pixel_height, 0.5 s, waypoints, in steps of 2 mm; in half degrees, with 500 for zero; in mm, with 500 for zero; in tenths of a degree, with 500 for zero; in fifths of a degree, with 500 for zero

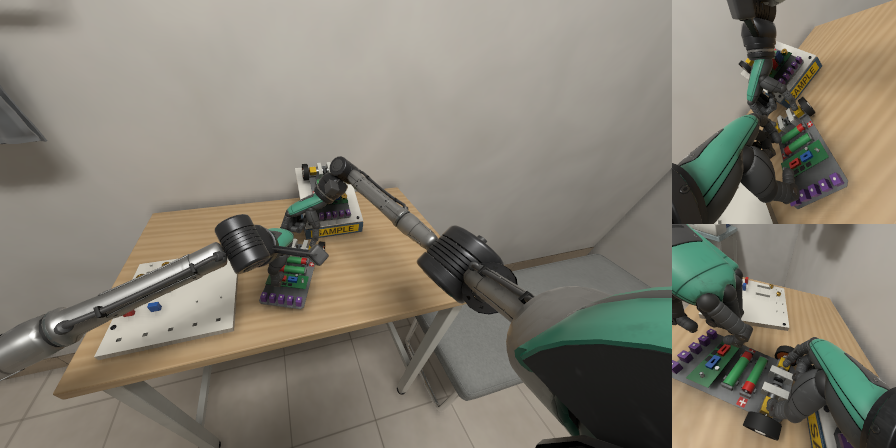R -83 445 472, -5 94 -33, -99 -1 13, 36, tips 16 11 124, 15 82 125, 6 43 75, -10 40 66, -21 39 59. L -102 416 355, -5 100 9, -10 8 -99, 26, tips 16 -18 106, 16 -75 108, 6 -44 74, -10 -40 66, -21 -39 60. Base. Head -24 34. Camera 1346, 2 63 78, 100 -4 0

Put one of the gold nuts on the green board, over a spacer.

R299243445500500500499t495502501i500501500m500500500r500501500l500500500 L283263471500500500499t500500502i499499503m500500500r500500500l500500499 B500500500 E501500
